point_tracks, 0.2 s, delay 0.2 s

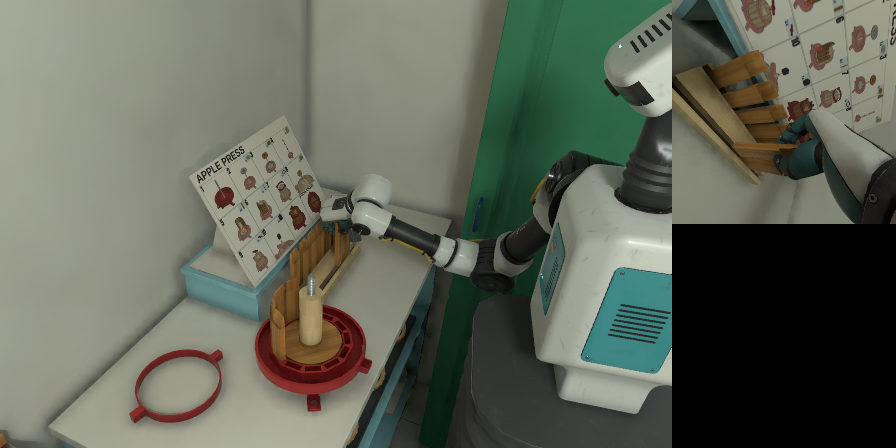R 8 16 1323, 13 47 87, -95 -20 25, 6, tips 15 35 124, 23 57 125, 7 56 125, -10 40 61, -20 37 57. Base. Camera 1727, 3 -84 -55
0: (331.7, 206.2, 1.219)
1: (342.7, 230.1, 1.320)
2: (333.1, 228.1, 1.326)
3: (0.015, 0.035, 0.124)
4: (0.023, 0.057, 0.125)
5: (0.007, 0.056, 0.125)
6: (-0.010, 0.040, 0.061)
7: (-0.020, 0.037, 0.057)
base: (0.000, 0.000, 0.000)

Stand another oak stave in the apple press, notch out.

0: (337.7, 215.6, 1.147)
1: (334.3, 238.0, 1.254)
2: (326.4, 238.8, 1.250)
3: (0.018, 0.058, 0.115)
4: (0.021, 0.045, 0.121)
5: (0.006, 0.046, 0.119)
6: (-0.010, 0.040, 0.060)
7: (-0.019, 0.037, 0.057)
